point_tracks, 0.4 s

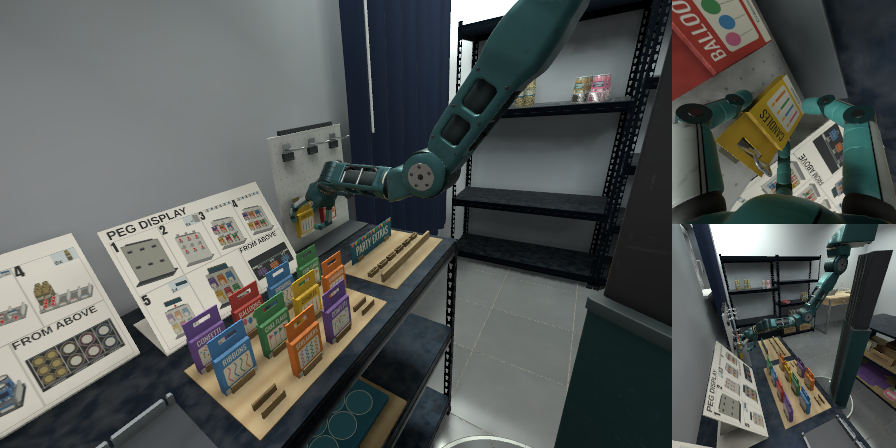R -84 -17 977, -39 65 66, -17 65 -74, 72, tips 0 -50 153, 28 16 149, -44 26 153. Base. Camera 462, -11 -92 -37
0: (322.2, 191.1, 0.898)
1: (312.0, 209.0, 1.011)
2: (305.3, 227.4, 0.943)
3: (0.000, -0.050, 0.153)
4: (0.028, 0.016, 0.149)
5: (-0.044, 0.026, 0.153)
base: (0.000, 0.000, 0.000)

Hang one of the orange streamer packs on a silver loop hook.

0: (323.9, 190.7, 0.893)
1: (314.0, 207.2, 1.012)
2: (306.3, 228.9, 0.932)
3: (0.000, -0.052, 0.153)
4: (0.044, 0.025, 0.152)
5: (-0.046, 0.027, 0.153)
